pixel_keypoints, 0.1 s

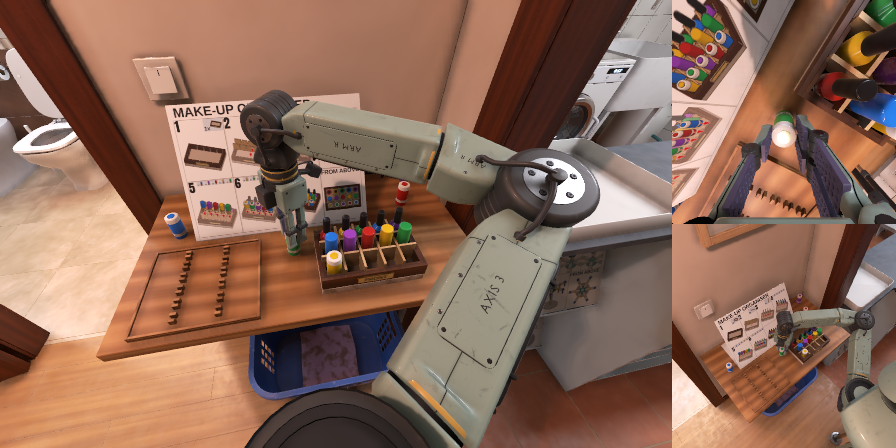R -97 19 574, 0 72 70, 66 52 -54, 28. Base. Camera 476, 0 -72 -70

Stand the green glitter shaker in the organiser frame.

R446436483449499482460513489 B500500500
